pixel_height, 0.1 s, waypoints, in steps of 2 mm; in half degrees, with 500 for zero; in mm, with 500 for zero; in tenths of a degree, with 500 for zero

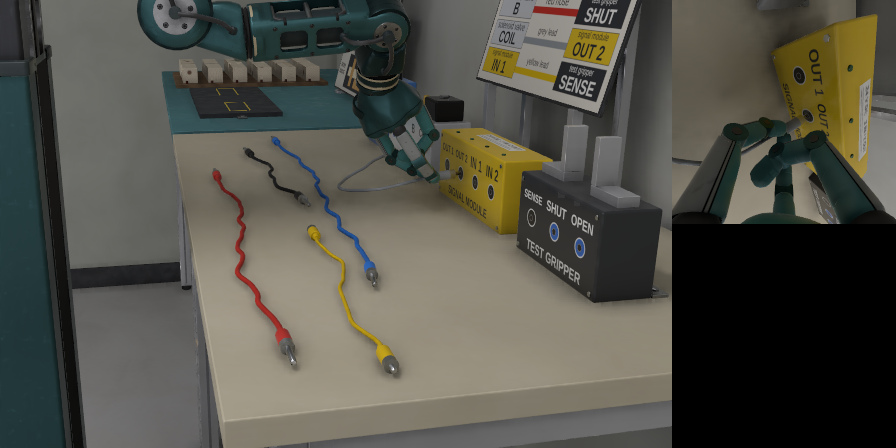R 142 270 1160, 57 81 13, 71 -41 -58, 11, tips 0 -6 147, -19 -11 99, -13 7 151. Base. Camera 1145, 0 29 96, 100 -1 0

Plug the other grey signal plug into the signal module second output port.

R432169438500500500489t500511493i500500500m508496496 B500500500
